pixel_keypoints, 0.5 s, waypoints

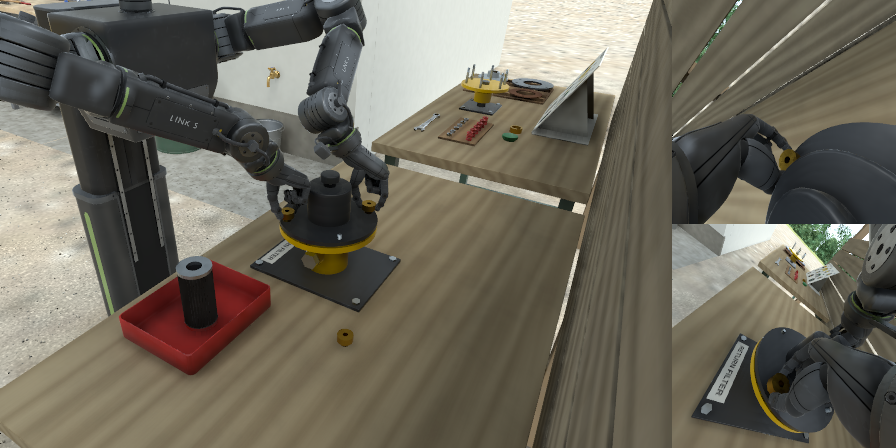R -92 -23 884, -4 86 51, 72 -33 61, 11, tips 12 24 104, 14 58 105, 5 36 56, -8 34 51, -17 33 46. L 64 -40 925, -4 86 51, -100 -7 4, 11, tips 11 -23 104, 18 -56 106, 5 -36 57, -8 -33 51, -18 -33 46. Base. Camera 572, 4 -86 -51

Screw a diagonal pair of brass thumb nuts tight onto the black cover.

R449390501445479511455480491t505525490i503475491m500500497r500500497l500501498 L537383500528465505535471493t506475491i500526489m500499496r500500497l500499498 B500500500
